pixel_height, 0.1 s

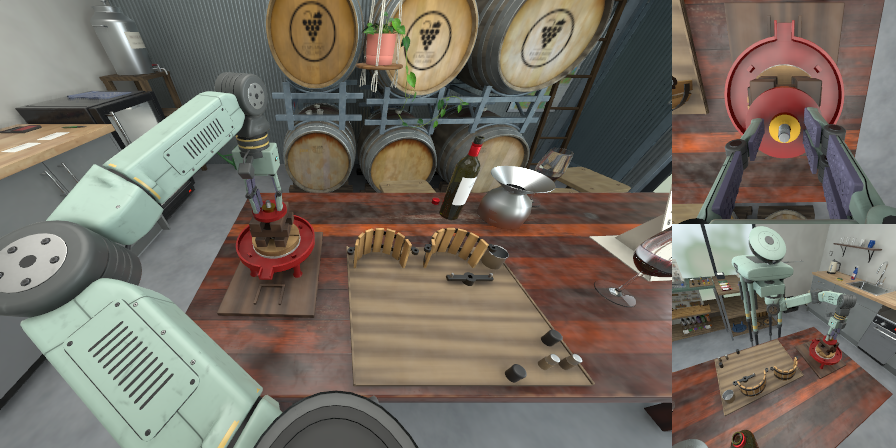R -175 329 475, 0 100 0, -100 0 3, 44. Base. Head 0 40. Camera 554, 0 64 77, 100 0 0

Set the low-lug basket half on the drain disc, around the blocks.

R267201230
